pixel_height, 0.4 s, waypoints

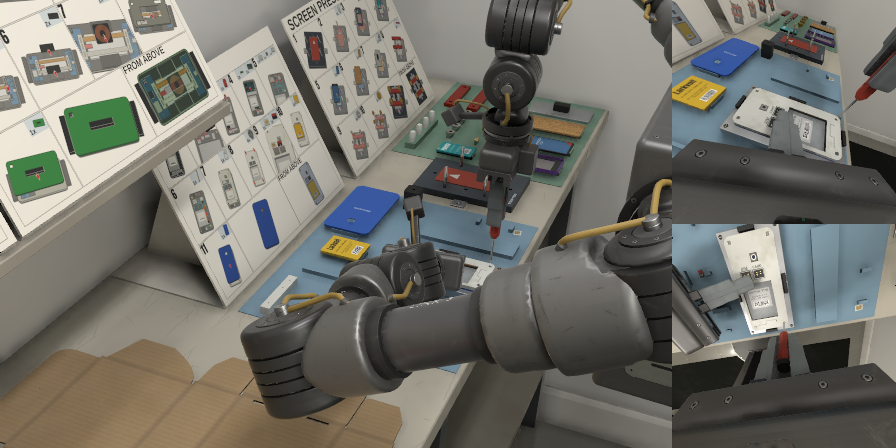R 256 715 1329, 0 100 0, 36 0 93, 14. L 165 789 1316, 21 42 88, 97 0 -23, 0. Base. Camera 823, 2 49 87, 100 -4 0

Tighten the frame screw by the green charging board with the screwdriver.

R495212110499401501486 L428264028498500500501
